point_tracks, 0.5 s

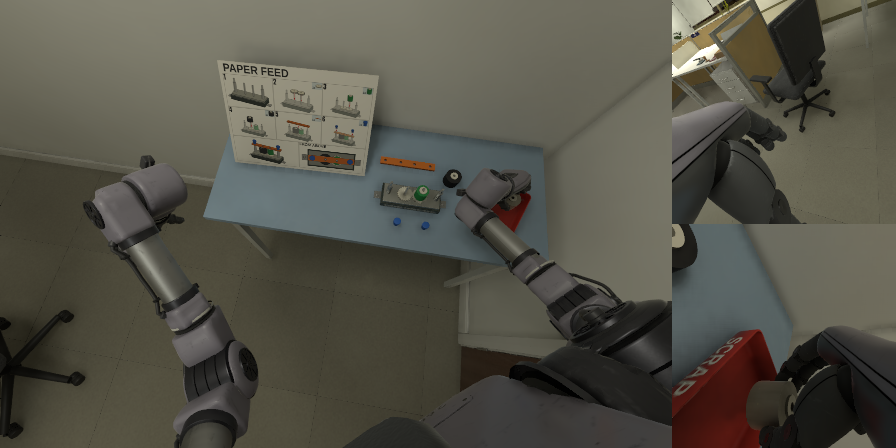R 496 -72 876, 54 53 66, 47 -84 28, 41, tips 15 18 124, 23 75 126, 5 74 125, -12 43 56, -28 40 50. L -402 18 676, -7 20 98, 88 -46 15, 96, tips 15 12 123, 26 -105 124, 5 -106 125, -16 -106 122, -40 -102 103. Base. Camera 887, 0 -31 -95
0: (501.3, 170.8, 0.797)
1: (505.6, 206.5, 0.867)
2: (512.4, 189.0, 0.884)
3: (0.015, 0.018, 0.124)
4: (0.023, 0.075, 0.126)
5: (0.005, 0.074, 0.125)
6: (-0.012, 0.043, 0.056)
7: (-0.028, 0.040, 0.050)
10: (118.2, 220.0, 0.559)
11: (177.4, 219.3, 0.685)
12: (126.4, 243.6, 0.668)
13: (0.015, 0.012, 0.123)
14: (0.026, -0.105, 0.124)
15: (0.005, -0.106, 0.125)
16: (-0.016, -0.106, 0.122)
17: (-0.040, -0.102, 0.103)
base: (0.000, 0.000, 0.000)

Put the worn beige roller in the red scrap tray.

0: (496.3, 175.3, 0.824)
1: (501.8, 207.5, 0.897)
2: (506.8, 194.5, 0.910)
3: (0.017, 0.035, 0.121)
4: (0.022, 0.065, 0.124)
5: (0.005, 0.066, 0.123)
6: (-0.012, 0.042, 0.056)
7: (-0.027, 0.040, 0.051)
